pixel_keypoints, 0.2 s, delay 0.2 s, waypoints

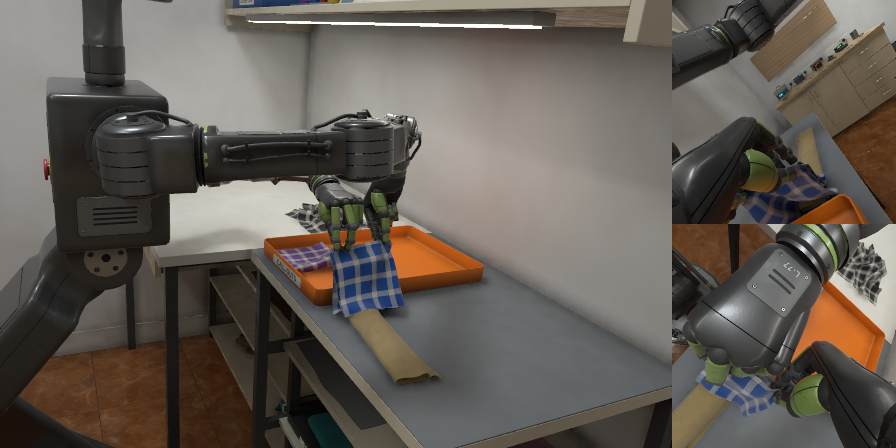R 95 31 1183, 14 98 -14, -39 19 90, 0, tips 14 38 125, 24 48 125, 4 48 125, -10 43 56, -22 42 51. L 8 41 1136, 15 98 -15, -40 20 90, 0, tips 14 -35 126, 25 -50 125, 2 -50 126, -10 -43 56, -22 -42 51. Base. Camera 1318, 7 -95 -30

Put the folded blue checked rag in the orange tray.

R525441538537519534532523538t503524490i497491496m502491494r500500500l500500500 L484446540491532537495528538t503473490i496511495m504510494r500500500l500500500 B500500500
